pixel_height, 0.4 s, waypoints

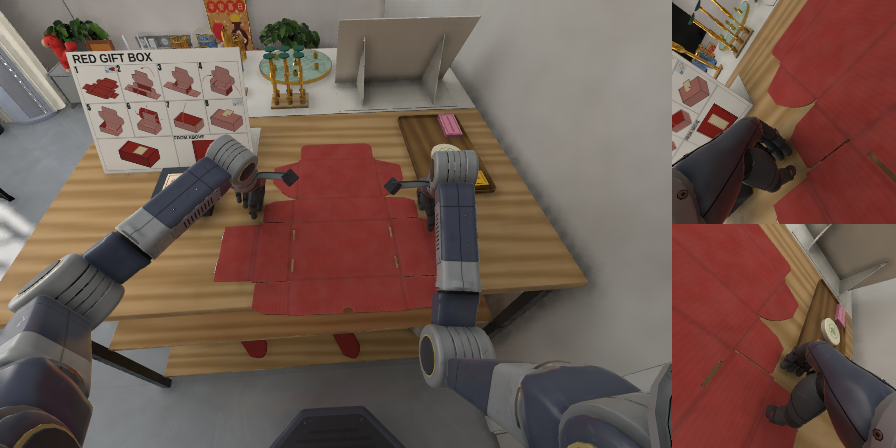R 223 573 473, 18 97 -14, 1 14 99, 59, tips 15 9 124, 21 83 125, 4 85 125, -12 85 122, -27 87 109. L -200 576 491, -16 97 -17, -1 -18 -98, 14, tips 15 -32 124, 21 -61 125, 4 -61 125, -12 -62 122, -27 -64 109. Base. Head -3 52. Camera 594, 0 79 61, 100 0 0

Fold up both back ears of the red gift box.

R422215018499500500501t500500500i501503500m500501500l500500500 L258210016499500500501t500500500i500500500m500500500r500500500l500500500 B500500500
